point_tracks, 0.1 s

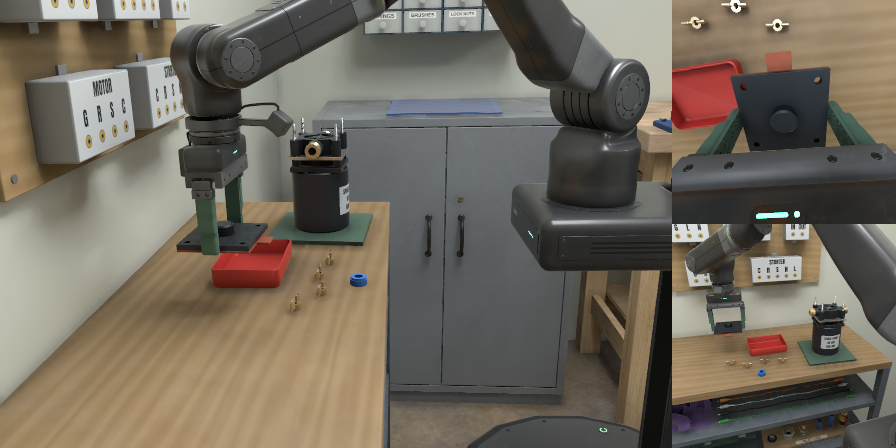R -147 11 865, 3 95 30, -15 30 -94, 94. Camera 370, -3 -95 -30
0: (214.6, 140.2, 0.829)
1: (235.1, 218.2, 0.919)
2: (208.1, 245.7, 0.812)

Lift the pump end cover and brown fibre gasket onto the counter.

0: (204.7, 176.8, 0.815)
1: (225.1, 254.1, 0.899)
2: (198.8, 283.3, 0.802)
